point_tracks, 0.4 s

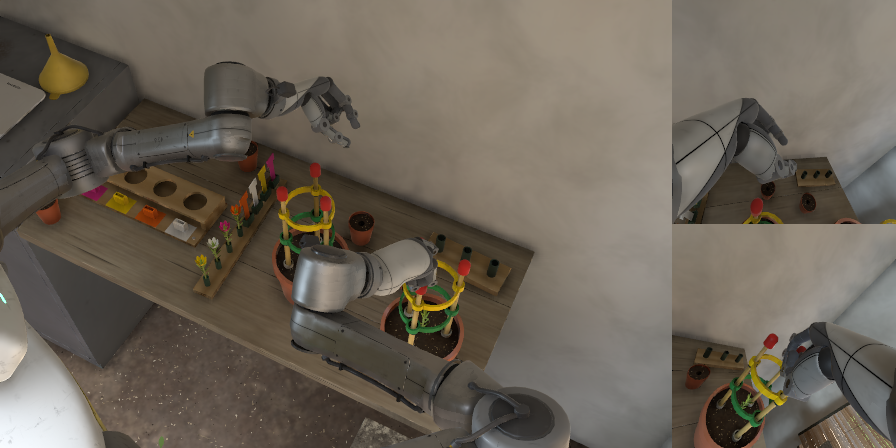R 128 90 1169, 30 44 85, 83 -55 -1, 0, tips 25 66 95, 24 60 109, 6 43 68, -11 41 62. L 21 -158 1238, 65 63 43, -35 75 -56, 15, tips 15 -29 134, 17 -73 135, 7 -47 80, -11 -44 71. Base. Camera 2041, 0 -60 -80
0: (397.3, 248.4, 1.068)
1: (409.4, 282.5, 1.169)
2: (419.8, 275.6, 1.169)
3: (0.025, 0.066, 0.095)
4: (0.024, 0.060, 0.109)
5: (0.006, 0.043, 0.068)
6: (-0.011, 0.041, 0.062)
10: (300.3, 79.6, 1.186)
11: (343.9, 136.9, 1.228)
12: (351.0, 122.9, 1.248)
13: (0.015, -0.029, 0.134)
14: (0.017, -0.073, 0.135)
15: (0.007, -0.047, 0.080)
16: (-0.011, -0.044, 0.071)
base: (0.000, 0.000, 0.000)

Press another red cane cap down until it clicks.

0: (393.9, 258.8, 1.089)
1: (405.8, 291.6, 1.190)
2: (416.1, 284.9, 1.190)
3: (0.023, 0.062, 0.106)
4: (0.023, 0.050, 0.078)
5: (0.006, 0.043, 0.069)
6: (-0.011, 0.041, 0.063)
10: (296.9, 79.2, 1.185)
11: (341.0, 136.3, 1.228)
12: (348.0, 122.4, 1.247)
13: (0.015, -0.028, 0.134)
14: (0.016, -0.073, 0.135)
16: (-0.011, -0.043, 0.070)
base: (0.000, 0.000, 0.001)
